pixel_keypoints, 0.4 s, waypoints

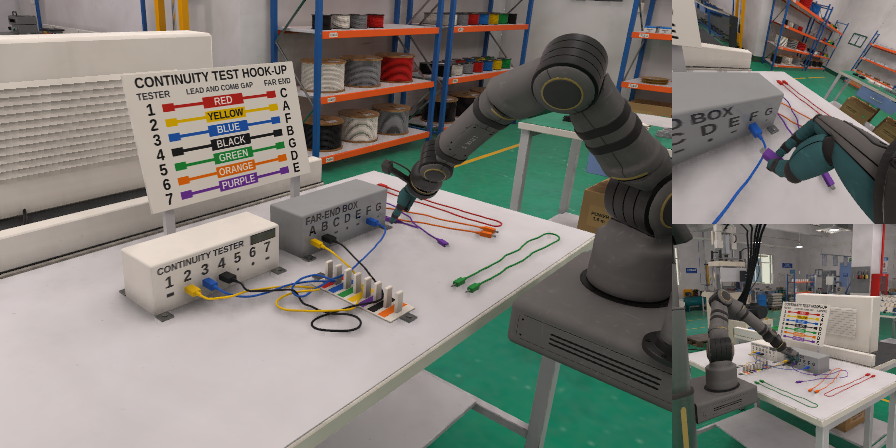R 128 -13 1271, -43 78 45, 31 -34 89, 1, tips 15 30 104, 13 49 106, 6 38 53. Base. Camera 525, 3 -93 -37

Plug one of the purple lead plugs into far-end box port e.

R565438502540502519544500512t500520492i505478490m500500500 B500500500
